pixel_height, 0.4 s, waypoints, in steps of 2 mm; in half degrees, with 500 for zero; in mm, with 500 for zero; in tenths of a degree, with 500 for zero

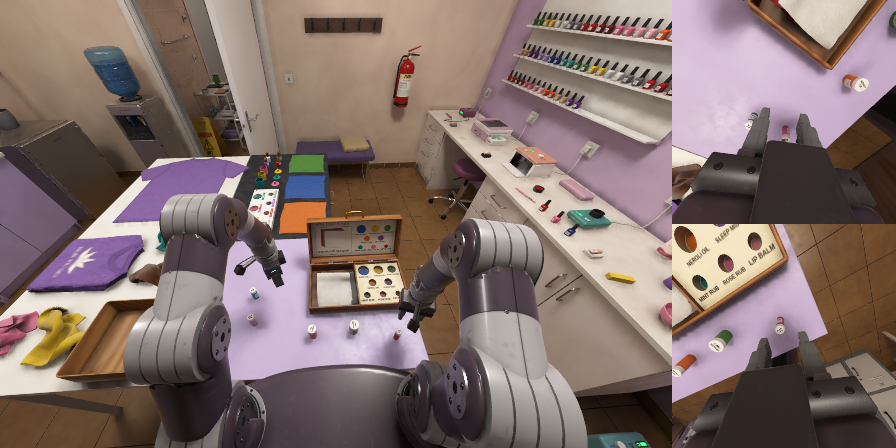R 234 717 297, 0 100 0, 97 0 -26, 41. L -204 684 418, 5 100 1, 44 -1 -90, 40. Base. Camera 1668, 0 71 71, 100 0 0

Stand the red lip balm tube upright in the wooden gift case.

R403321462500487500500 L261279476498481503500 B500500500
